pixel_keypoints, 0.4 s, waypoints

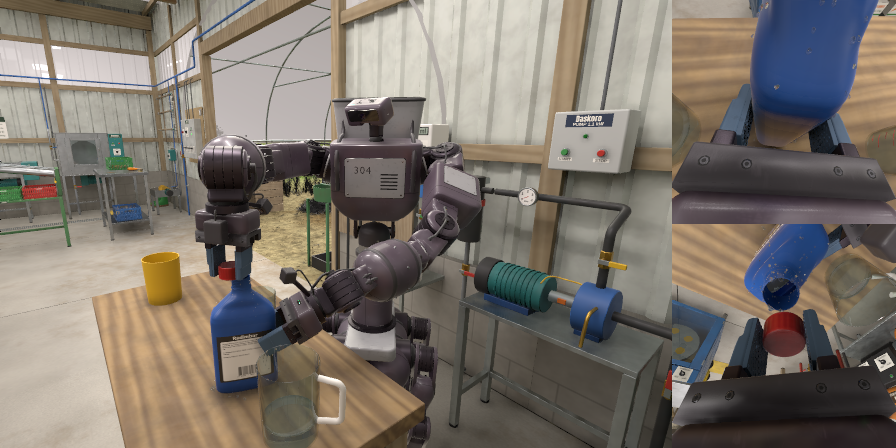R -183 77 629, -2 97 23, 97 8 -24, 39. L -137 218 703, -87 47 -17, -31 -23 92, 55. Camera 473, 0 -97 -24

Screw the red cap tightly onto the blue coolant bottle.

R378467531386564538410560537 L483618499427652496432680503
